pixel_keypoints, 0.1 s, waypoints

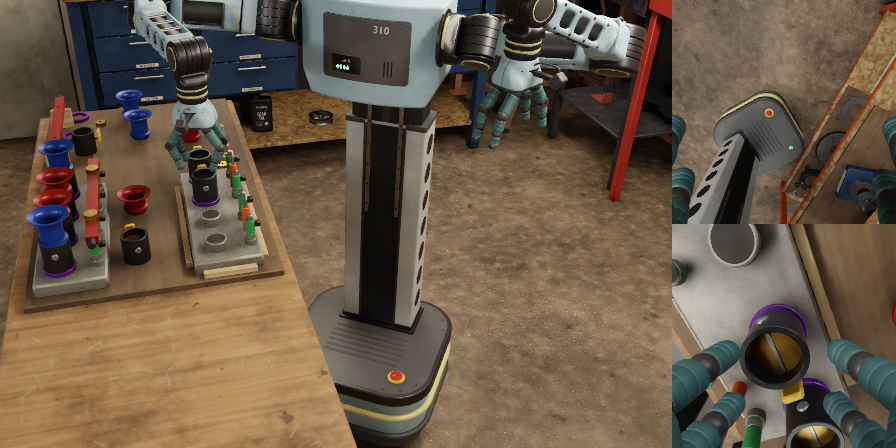R -279 -130 1522, -1 84 54, -99 -7 10, 51, tips 18 -33 131, 19 33 131, -19 33 131, -19 -33 131. L 309 -171 1323, -1 84 54, -77 34 -54, 112, tips 19 66 131, 19 -66 131, -19 -66 131, -19 66 131. Base. Camera 1702, 1 -84 -54

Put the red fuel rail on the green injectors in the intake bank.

R340307514358392510334384518t500505500i500495500m500495500r500505500 L682259500647370501695341500 B500500500
